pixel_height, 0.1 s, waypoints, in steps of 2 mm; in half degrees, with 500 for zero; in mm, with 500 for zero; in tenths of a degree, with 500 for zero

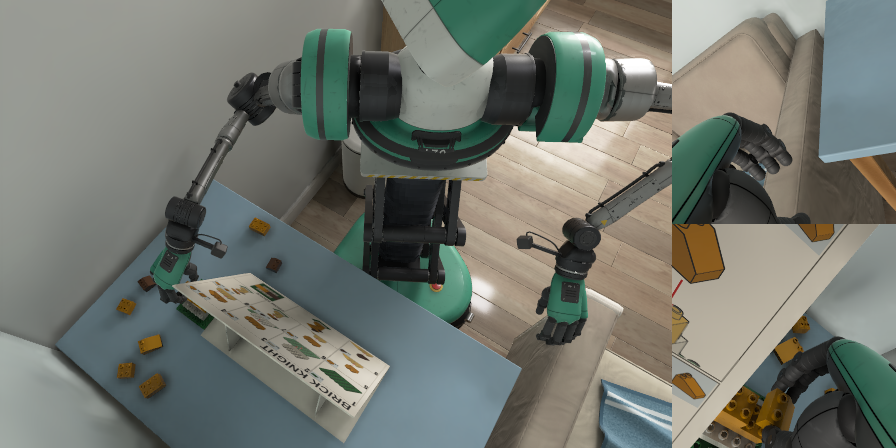R -388 967 339, -1 100 -1, -57 -1 -82, 26, tips 15 27 124, 23 68 125, 7 68 125, -10 43 56, -22 42 51. L 411 968 250, -4 99 -16, 15 17 97, 46, tips 15 -17 124, 21 -77 125, 4 -78 125, -12 -78 122, -27 -80 109. Base. Camera 1782, -4 89 46, 100 4 0

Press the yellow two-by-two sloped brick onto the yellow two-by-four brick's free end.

R186287408500501500486t503527490i498484495m499486495r500499500l500500500 L541322407500500500501t500500500i500500500m500499500r500500500l500499500 B500500500
